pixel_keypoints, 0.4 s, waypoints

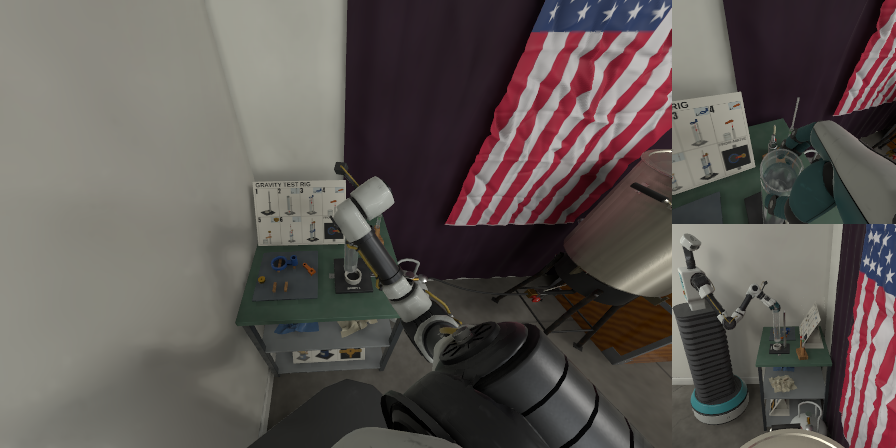R 57 -37 692, -39 43 81, 62 -53 58, 44, tips 15 17 124, 24 75 125, 6 76 126, -10 43 56, -22 42 51. Base. Head -33 42. Camera 799, 0 -74 -67

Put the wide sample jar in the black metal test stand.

R543461519517495527527484512t504534490i498482496m500482494r500499500l500500500 B500500500
